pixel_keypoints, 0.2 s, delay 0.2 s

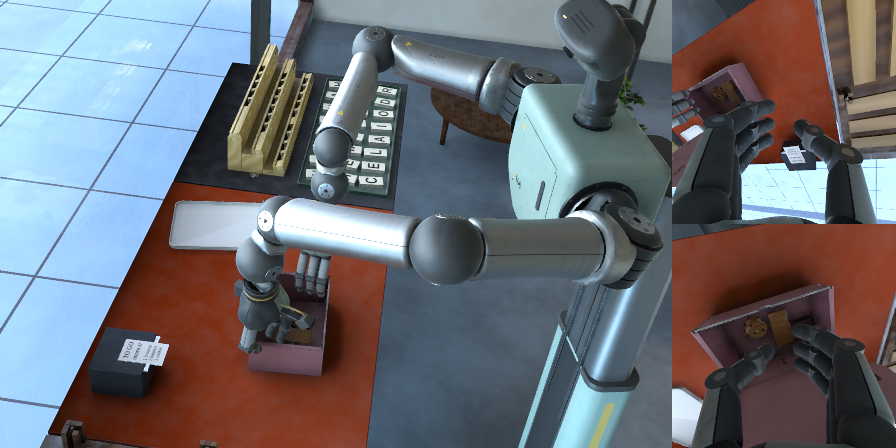R -48 127 1782, -15 89 44, -22 40 -89, 22, tips 0 -20 145, 23 19 146, 0 19 147, -23 19 147. L -130 205 1499, -4 64 77, -53 63 -56, 22, tips 0 20 145, 23 -19 147, 0 -19 147, -23 -19 147. Base. Camera 1344, 8 -79 -60

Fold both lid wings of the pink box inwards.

R485511502479578502474592502t500500500i500500500m500500500r500500500 L427607502420678501435651503t500501500i500500500m500500499r500500500 B500500500
